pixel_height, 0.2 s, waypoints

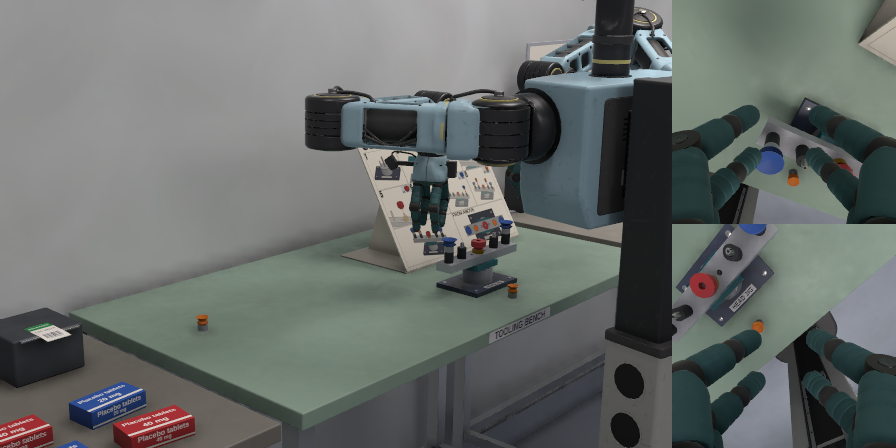R 387 404 1814, 2 100 1, 100 -2 7, 32, tips 19 -24 131, 19 24 131, -19 23 131, -19 -23 131. L 182 461 1812, -1 100 -1, 31 2 95, 35, tips 19 26 132, 19 -26 131, -19 -26 131, -19 26 131. Base. Camera 602, 0 25 97, 100 0 0

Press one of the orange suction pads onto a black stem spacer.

R521225144499500501501t500500500m500500500r500500500 L395230134500498500499t500500500i500500500m500500500r500500500 B500500500
